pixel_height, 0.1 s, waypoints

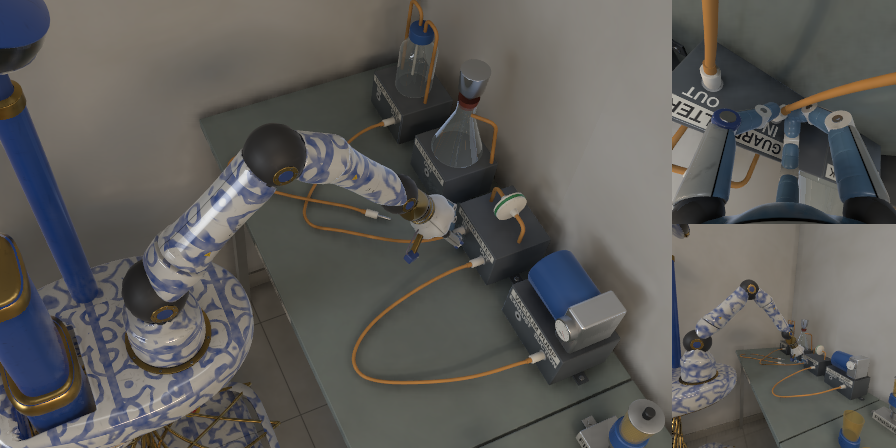R 297 1383 958, 55 80 24, -45 4 89, 8, tips 0 -14 145, 9 8 143, 2 10 141. Base. Camera 1440, 3 82 57, 100 -4 0

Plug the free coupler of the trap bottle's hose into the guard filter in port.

R459227057501499499527t500534475i467478467m524475469 B500500500
